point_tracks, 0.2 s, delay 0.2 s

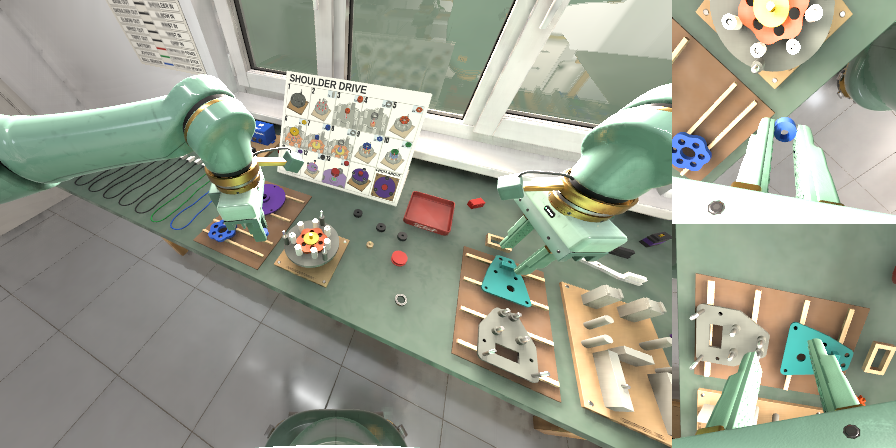R 302 52 373, 0 64 77, 0 -77 64, 40. L -144 11 425, 0 63 78, 14 77 -62, 17. Base. Head 0 51. Camera 495, 0 -63 -78
0: (575.8, 203.2, 0.281)
1: (525.9, 270.3, 0.354)
2: (507.4, 239.3, 0.393)
10: (237.9, 179.6, 0.331)
11: (258.5, 236.9, 0.413)
12: (259.9, 221.4, 0.436)
base: (0.000, 0.000, 0.000)
head: (0.000, 0.891)

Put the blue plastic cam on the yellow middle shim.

0: (575.2, 203.1, 0.281)
1: (525.5, 270.1, 0.354)
2: (507.0, 239.2, 0.393)
10: (237.6, 179.7, 0.331)
11: (258.4, 235.8, 0.415)
12: (259.6, 222.3, 0.435)
base: (-0.009, -0.074, 0.060)
